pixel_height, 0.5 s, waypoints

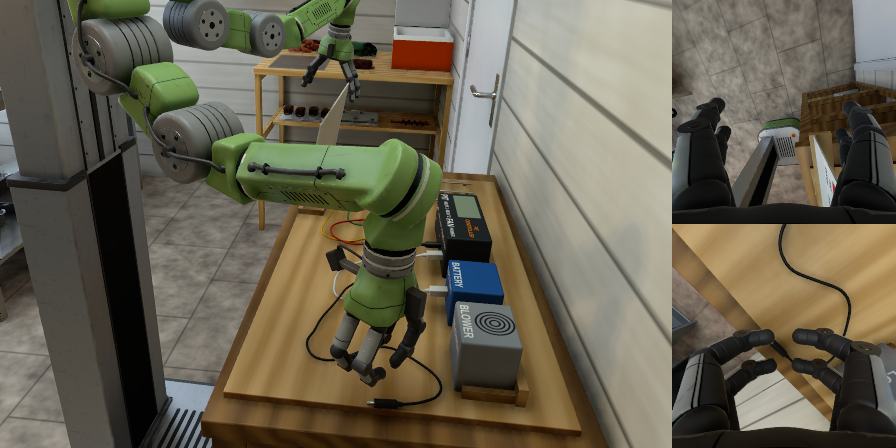R 65 477 569, -3 100 2, 67 0 74, 17, tips 18 -17 131, 18 16 131, -18 16 131, -18 -16 131. L -3 367 1618, -12 98 15, 91 17 -37, 126, tips 18 74 147, 18 -74 147, -18 -74 147, -18 74 147. Base. Camera 535, 1 44 90, 100 -3 0

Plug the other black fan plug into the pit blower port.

R375377057500376500501t500500500i500501500m500501500r500500500 L330087168 B500500500
